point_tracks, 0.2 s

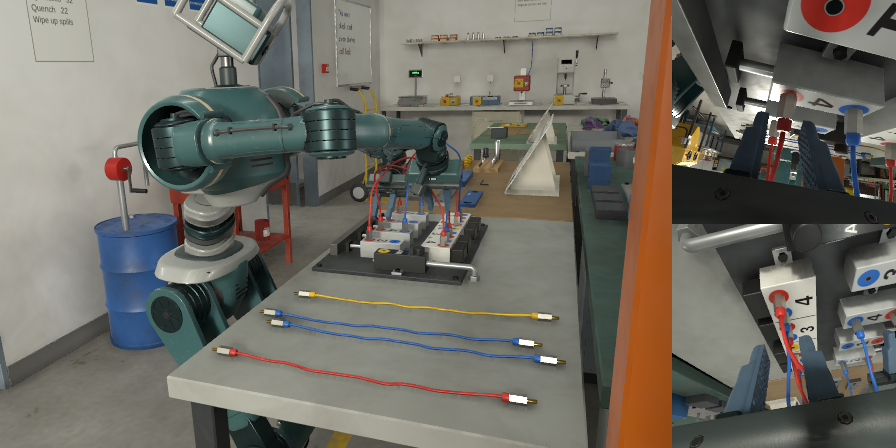R 238 -45 1322, 23 66 72, -94 -4 34, 28. L 123 -26 1546, -22 84 -49, 94 5 -34, 28. Base. Camera 469, -3 -97 -26
0: (432.6, 165.5, 1.236)
1: (448.7, 203.8, 1.313)
2: (427.8, 203.2, 1.330)
10: (388.6, 177.7, 1.604)
11: (389.3, 213.9, 1.537)
12: (372.0, 213.1, 1.554)
base: (0.000, 0.000, 0.000)

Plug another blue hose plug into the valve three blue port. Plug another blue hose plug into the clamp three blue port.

0: (430.5, 167.1, 1.230)
1: (444.8, 205.0, 1.311)
2: (423.6, 205.9, 1.322)
10: (390.0, 170.0, 1.609)
11: (390.7, 206.0, 1.543)
12: (373.5, 205.3, 1.560)
